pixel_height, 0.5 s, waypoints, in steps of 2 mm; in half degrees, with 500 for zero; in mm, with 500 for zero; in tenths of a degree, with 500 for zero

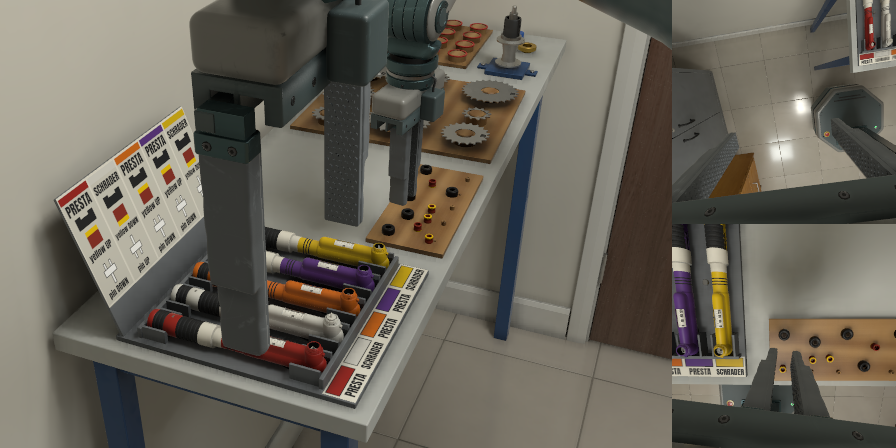R 99 610 1071, -1 100 0, 50 1 87, 19. L -19 290 426, 0 100 0, 38 0 92, 128. Base. Camera 1542, 0 53 85, 100 -1 0

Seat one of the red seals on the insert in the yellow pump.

R433152460501485500500 L299258626500500500500 B500500500
